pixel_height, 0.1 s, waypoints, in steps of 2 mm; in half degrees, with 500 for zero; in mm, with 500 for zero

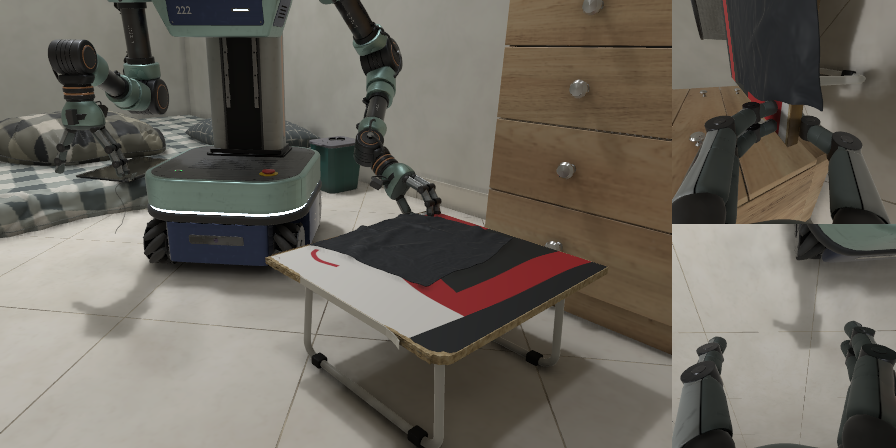R -543 261 1091, 0 100 0, 99 0 -11, 126, tips 0 -75 146, 12 74 147, -12 74 147. L 207 356 1055, 54 50 -67, -33 86 38, 12, tips 0 14 145, 12 -15 146, -12 -15 145. Camera 559, 0 34 94, 100 0 0

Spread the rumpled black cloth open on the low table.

R090167149500500500500 L424213102502499501488t500475486i500519491m500516493
